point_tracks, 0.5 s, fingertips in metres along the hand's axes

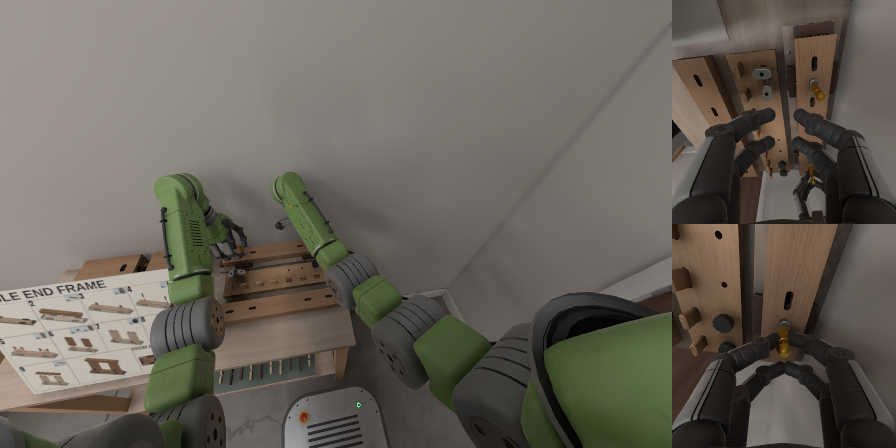R -85 49 819, 19 59 79, -35 -71 61, 5, tips 18 -10 146, 18 11 146, -18 5 143, -18 -5 144. L -314 83 713, 21 63 75, -4 -76 65, 19, tips 19 18 146, 18 -18 146, -18 -18 146, -18 18 146. Base. Camera 1588, 0 -66 -75
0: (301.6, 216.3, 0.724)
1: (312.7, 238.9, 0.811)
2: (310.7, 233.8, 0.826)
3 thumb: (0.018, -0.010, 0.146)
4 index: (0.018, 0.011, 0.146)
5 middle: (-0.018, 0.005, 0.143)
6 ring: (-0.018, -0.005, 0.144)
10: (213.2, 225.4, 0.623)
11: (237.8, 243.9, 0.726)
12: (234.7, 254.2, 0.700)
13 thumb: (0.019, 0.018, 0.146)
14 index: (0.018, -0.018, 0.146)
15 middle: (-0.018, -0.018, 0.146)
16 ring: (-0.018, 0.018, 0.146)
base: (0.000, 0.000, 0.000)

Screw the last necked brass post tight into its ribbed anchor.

0: (302.3, 216.1, 0.727)
1: (313.1, 238.9, 0.813)
2: (312.1, 234.6, 0.826)
3 thumb: (0.018, 0.007, 0.137)
4 index: (0.018, -0.016, 0.132)
5 middle: (-0.018, -0.013, 0.133)
6 ring: (-0.018, 0.013, 0.134)
10: (213.4, 225.3, 0.624)
11: (237.9, 243.8, 0.726)
12: (234.9, 254.1, 0.700)
